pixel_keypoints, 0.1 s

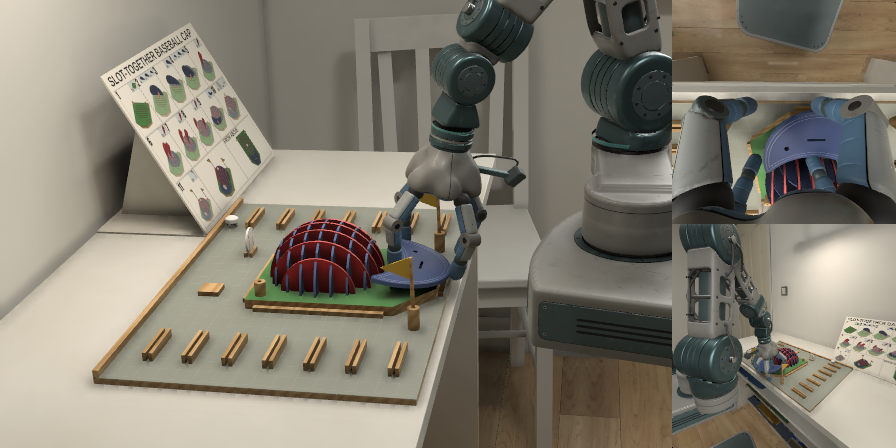R 134 38 1598, -14 92 37, -83 10 -55, 100, tips 0 -59 158, 60 0 157, 0 60 158, -60 0 157. Base. Camera 1426, -5 -93 -36

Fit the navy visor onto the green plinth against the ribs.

R606426502619537499563549504t500500500i492500500m500492500r500500500 B500500500
